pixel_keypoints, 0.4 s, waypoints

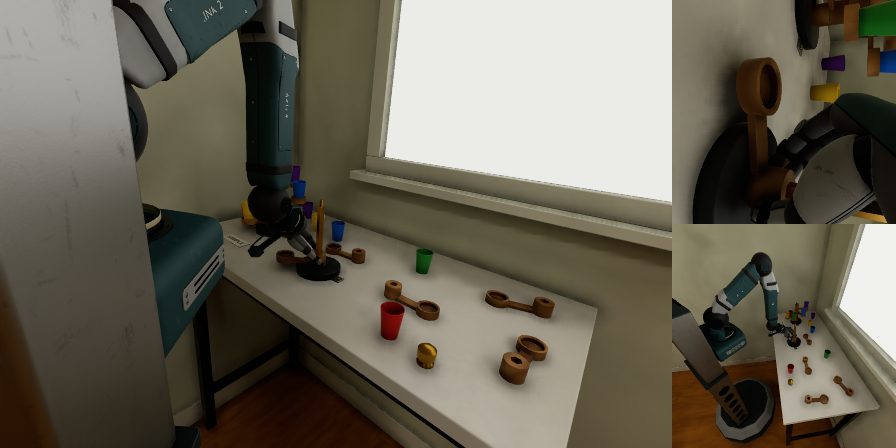R -50 79 774, 55 72 43, -26 -34 90, 29, tips 14 21 124, 21 65 126, 4 66 125. Base. Camera 367, 6 -94 -33

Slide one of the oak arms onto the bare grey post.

R448475486483540465476519507t501483499i500522500m500519500 B500500500
